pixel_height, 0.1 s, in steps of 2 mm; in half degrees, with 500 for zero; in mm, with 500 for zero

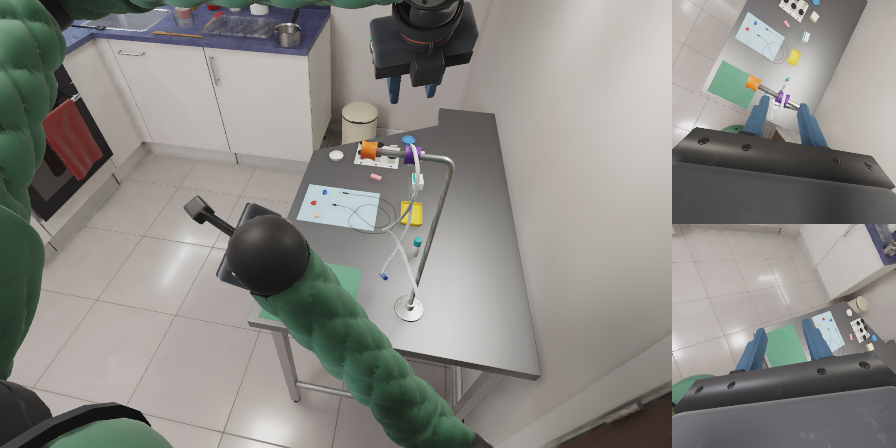R -160 456 376, -41 65 64, 36 -52 77, 50. L 107 249 477, 10 86 49, 99 -15 6, 40. Camera 1688, 0 74 67, 100 0 0

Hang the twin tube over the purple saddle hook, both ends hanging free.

done
